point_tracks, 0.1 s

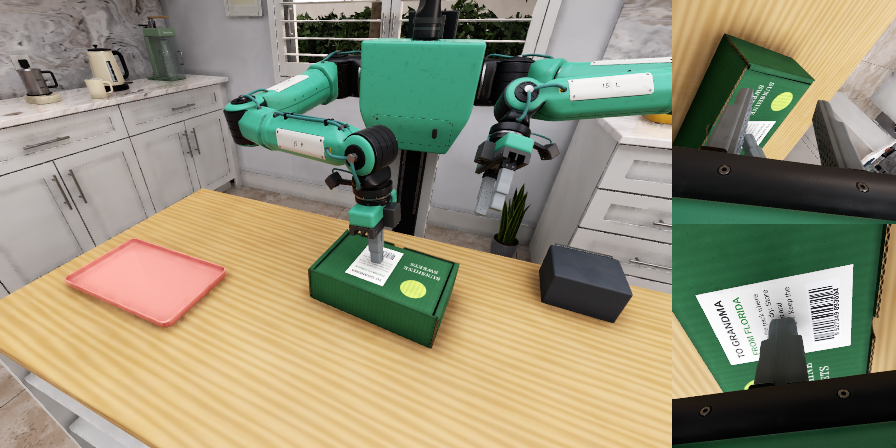R 80 62 615, 11 88 47, 50 -46 74, 0. L 283 -33 585, -31 95 -9, -1 -9 -100, 50. Base. Camera 471, 0 -85 -53
0: (372.3, 198.5, 0.559)
1: (373.9, 257.6, 0.607)
2: (378.0, 252.1, 0.622)
10: (504.8, 145.1, 0.596)
11: (497.1, 202.0, 0.550)
12: (479.3, 207.7, 0.620)
base: (0.000, 0.000, 0.000)

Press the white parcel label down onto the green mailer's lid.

0: (377.6, 190.0, 0.572)
1: (378.8, 248.4, 0.620)
2: (382.7, 243.3, 0.635)
10: (534.9, 136.2, 0.566)
11: (528.8, 198.8, 0.531)
12: (503.9, 201.2, 0.601)
